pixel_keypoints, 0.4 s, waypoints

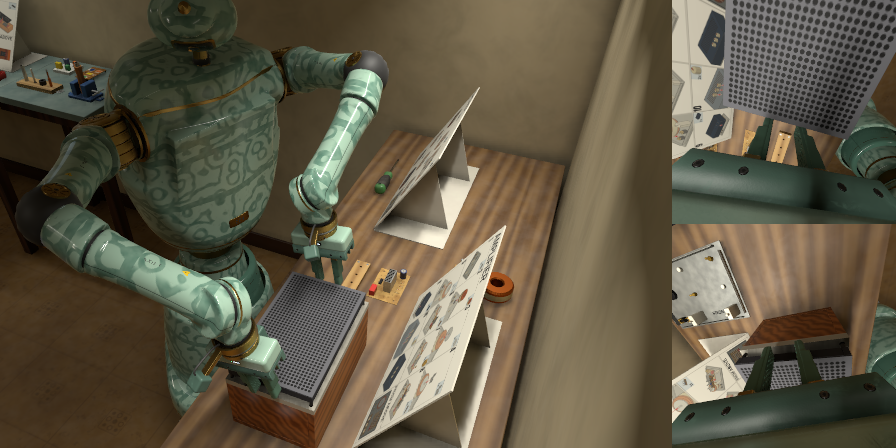R -120 272 951, 23 73 64, -90 -10 43, 30. L -14 109 1154, 13 80 58, -92 -13 37, 30. Base. Camera 963, 0 -78 -62

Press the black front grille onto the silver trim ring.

R407676508443741511418731511 L483511499479579497502585497 B500500499
